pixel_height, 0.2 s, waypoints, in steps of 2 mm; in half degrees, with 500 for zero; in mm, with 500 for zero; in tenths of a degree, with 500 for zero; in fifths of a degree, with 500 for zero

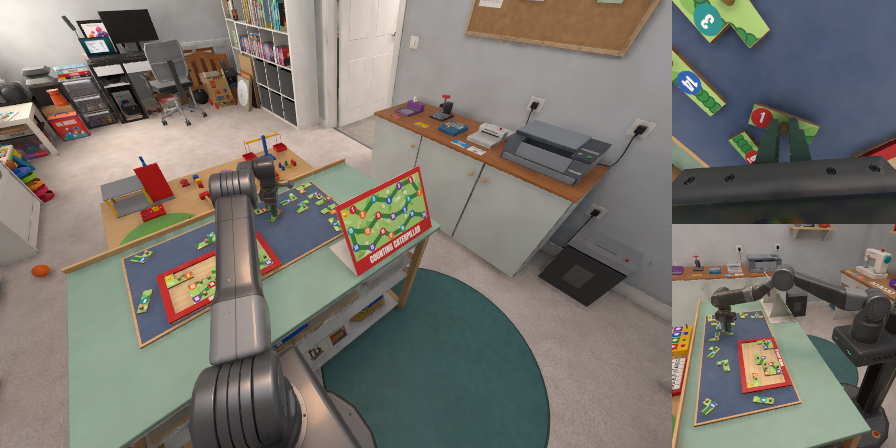R -267 742 849, 0 100 0, 13 0 -99, 11. Base. Head -38 44. Camera 1538, 0 69 72, 100 0 0

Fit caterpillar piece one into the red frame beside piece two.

R272208410500495500490 B500500500 E501500
